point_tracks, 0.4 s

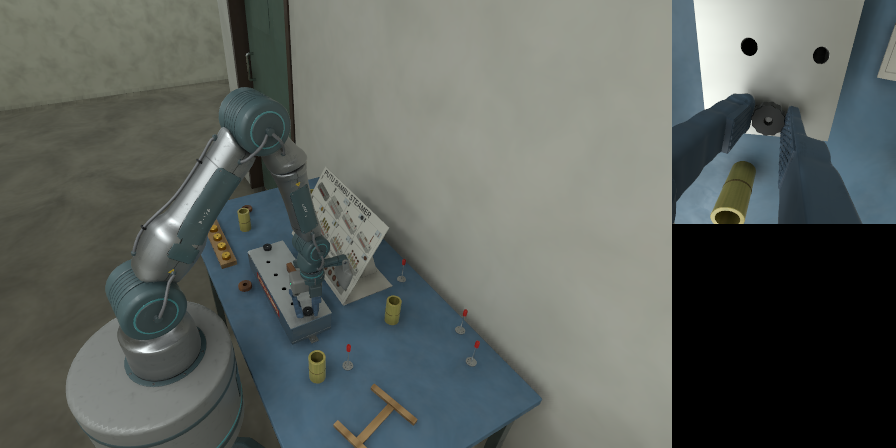R -67 249 1205, -2 80 60, 95 -17 25, 29. Base. Camera 1009, 1 -80 -60
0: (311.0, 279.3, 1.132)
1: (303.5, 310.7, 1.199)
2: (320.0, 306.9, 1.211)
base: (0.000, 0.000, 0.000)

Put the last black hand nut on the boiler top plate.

0: (310.0, 282.9, 1.126)
1: (305.2, 310.1, 1.205)
2: (317.0, 315.4, 1.189)
